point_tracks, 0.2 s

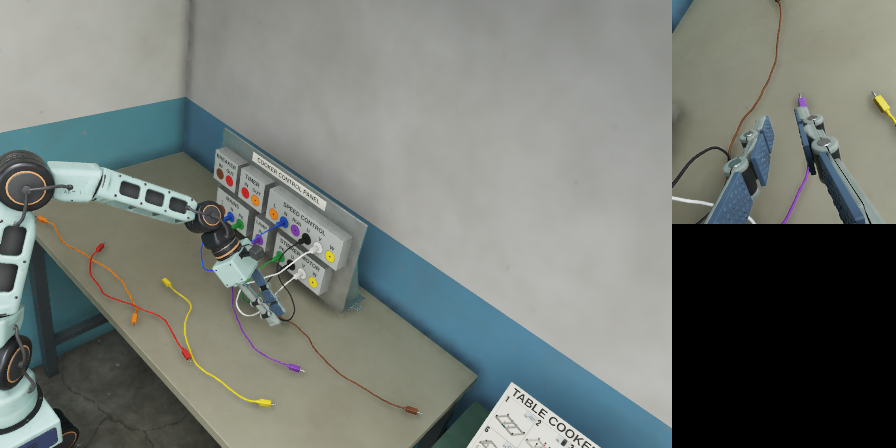R -145 207 1306, 51 79 35, -24 52 -82, 26. Base. Camera 1072, 20 -80 -57
0: (244.3, 272.4, 1.264)
1: (276.3, 305.0, 1.325)
2: (269.7, 317.8, 1.287)
base: (0.000, 0.000, 0.000)

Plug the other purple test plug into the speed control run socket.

0: (253.2, 285.5, 1.267)
1: (285.4, 319.2, 1.321)
2: (277.5, 332.0, 1.284)
